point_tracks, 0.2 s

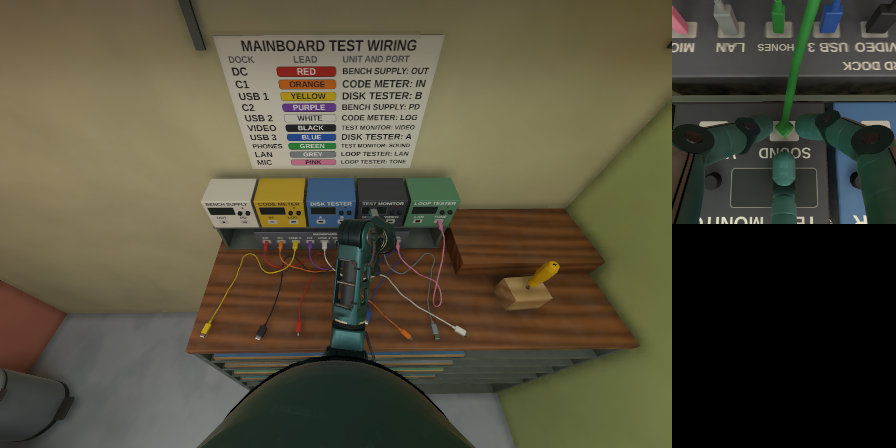R 102 7 782, -1 -22 98, -87 -48 -12, 25, tips 0 -19 153, 16 9 152, -21 12 153. Base. Head 0 50. Camera 763, 0 -64 -77
0: (376.1, 236.2, 0.665)
1: (376.1, 229.0, 0.784)
2: (363.1, 221.6, 0.779)
3: (0.000, -0.019, 0.153)
4: (0.016, 0.009, 0.152)
5: (-0.021, 0.012, 0.153)
base: (0.000, 0.000, 0.000)
head: (0.001, 0.873)

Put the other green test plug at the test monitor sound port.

0: (376.2, 235.7, 0.664)
1: (378.2, 229.6, 0.784)
2: (361.0, 219.9, 0.777)
3: (0.000, -0.018, 0.153)
4: (0.016, 0.009, 0.153)
5: (-0.039, 0.022, 0.158)
head: (0.000, 0.871)
